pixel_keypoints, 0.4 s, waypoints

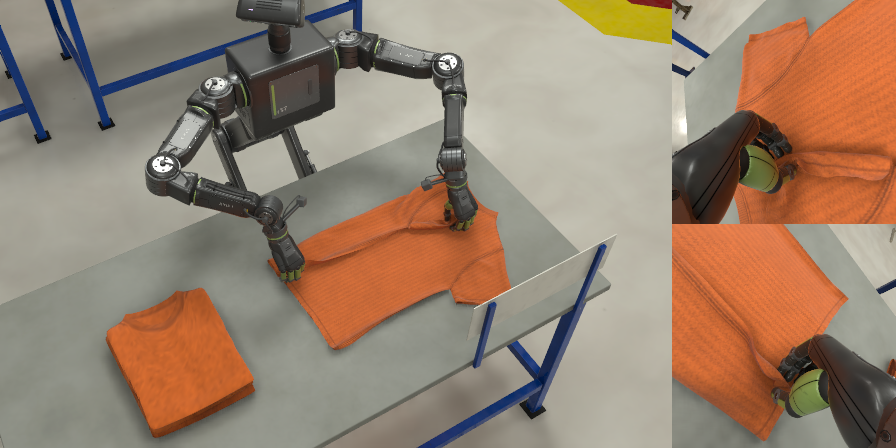R -131 122 2104, -18 45 88, 64 73 -25, 15, tips 15 33 124, 21 63 125, 4 63 125, -13 63 122, -28 65 109. L 337 -6 2206, -16 43 89, -55 -79 28, 16, tips 15 -32 124, 21 -63 125, 4 -63 125, -13 -62 121, -28 -64 109. Base. Camera 1721, -1 -64 -77

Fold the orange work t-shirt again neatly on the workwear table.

R459538498449556499460577496t500490500i500508501m500508500r500508500l500508500 L627470497610490498620510495t500509500i500493500m500493500r500491500l500491500
